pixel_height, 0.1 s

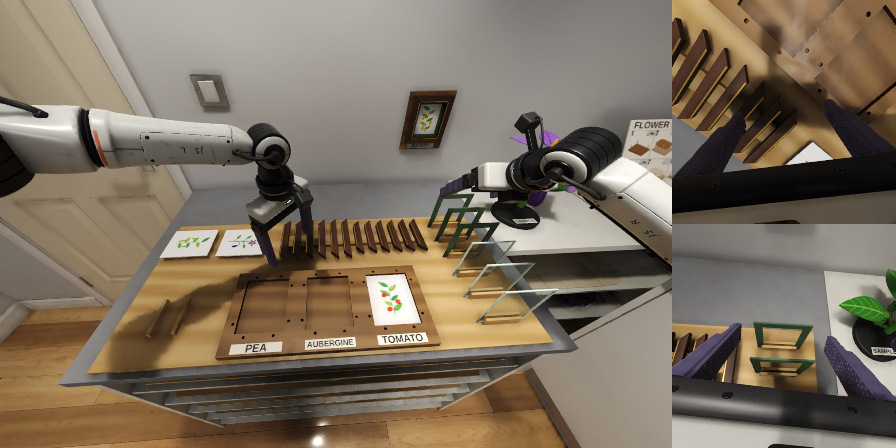R 338 328 469, 2 71 70, 100 0 -3, 116. L -112 419 372, 1 100 5, -59 4 -80, 110. Base. Head 3 43. Camera 500, 0 68 73, 100 0 0

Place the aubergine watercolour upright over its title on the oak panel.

R469191172 L271239082499479500500 B500500500
